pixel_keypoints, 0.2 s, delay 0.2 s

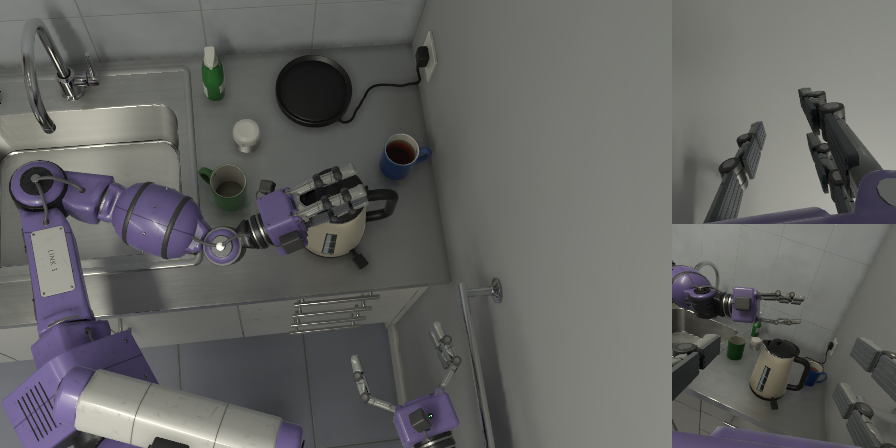R 96 194 1249, -34 -87 36, 94 -33 10, 128. L 30 -55 1347, 92 -38 -2, -25 -57 -78, 46. Camera 1621, 8 -30 -95

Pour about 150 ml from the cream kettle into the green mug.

R584777500514697500599650500 L497568519545495527560535511
